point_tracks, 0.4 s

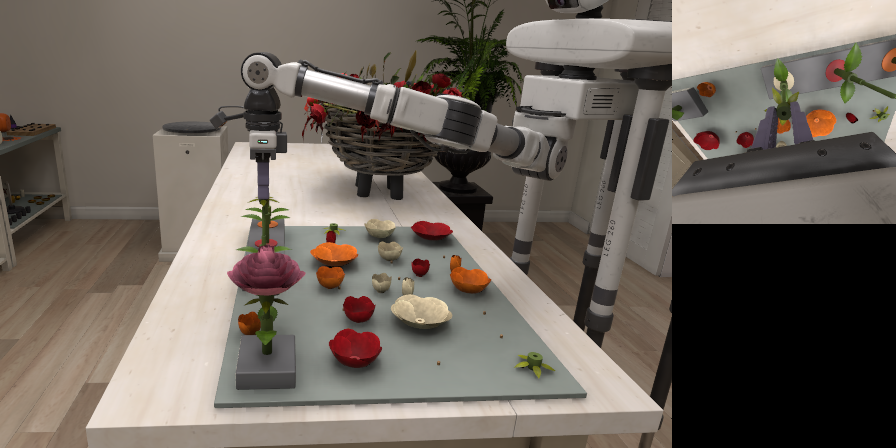R -142 -65 1001, -4 94 34, -13 -34 93, 20. Base. Camera 1381, 4 -94 -33
0: (261.9, 127.8, 0.960)
1: (262.4, 192.4, 0.982)
2: (262.4, 186.8, 1.019)
base: (0.000, 0.000, 0.000)

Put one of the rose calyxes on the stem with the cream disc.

0: (262.1, 132.8, 0.963)
1: (262.6, 197.1, 0.985)
2: (262.6, 191.3, 1.022)
